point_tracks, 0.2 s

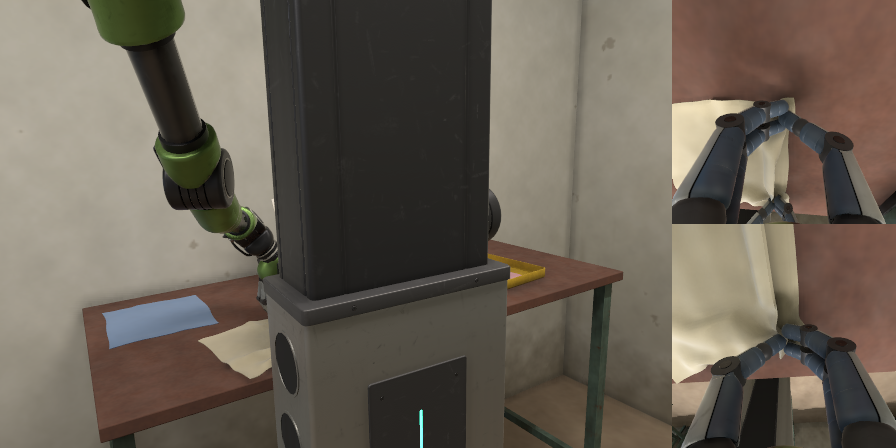R -51 249 1070, 4 98 20, 87 -13 48, 0, tips 0 -7 143, 12 6 144, -12 6 145. L -148 219 1236, 2 98 19, 87 -11 49, 0, tips 0 3 142, 12 -4 145, -12 -4 145. Base. Camera 474, -4 -98 -20
0: (308.8, 284.8, 1.046)
1: (307.6, 338.6, 1.065)
2: (315.8, 336.4, 1.075)
3: (0.000, -0.007, 0.143)
4: (0.012, 0.006, 0.144)
5: (-0.012, 0.006, 0.145)
10: (274.1, 264.1, 1.214)
11: (279.9, 309.5, 1.241)
12: (272.6, 311.0, 1.232)
13: (0.000, 0.003, 0.142)
14: (0.012, -0.004, 0.145)
15: (-0.012, -0.004, 0.145)
base: (0.000, 0.000, 0.000)

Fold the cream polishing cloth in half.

0: (310.1, 286.1, 1.049)
1: (307.5, 340.0, 1.066)
2: (315.8, 337.9, 1.076)
3: (0.000, 0.003, 0.138)
4: (0.012, 0.000, 0.142)
5: (-0.012, -0.001, 0.142)
10: (275.8, 264.5, 1.216)
11: (280.2, 310.1, 1.242)
12: (272.8, 311.5, 1.232)
13: (0.000, -0.005, 0.138)
14: (0.012, 0.003, 0.142)
15: (-0.012, 0.003, 0.141)
